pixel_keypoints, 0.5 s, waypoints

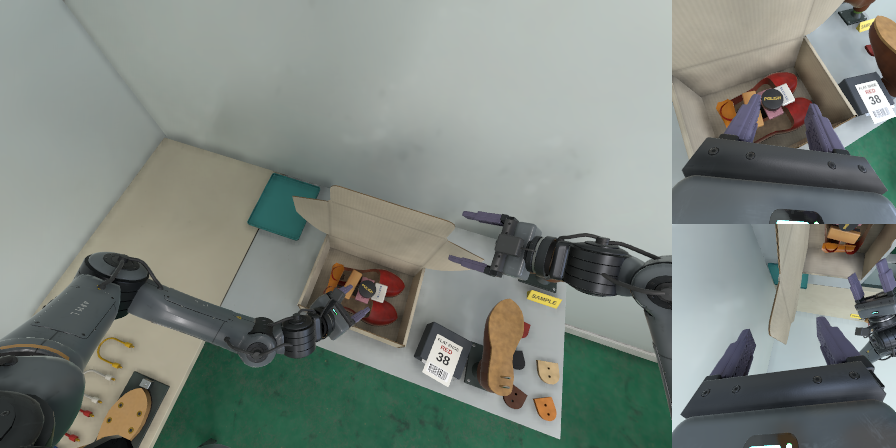R 259 28 607, -64 -19 74, -32 95 -4, 83. L 50 200 779, 62 -15 77, 59 74 -33, 61. Base. Head 20 66. Camera 1791, 0 -41 -91

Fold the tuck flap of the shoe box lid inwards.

R648536598597494582589535587 L489640500 B500500500 E500500
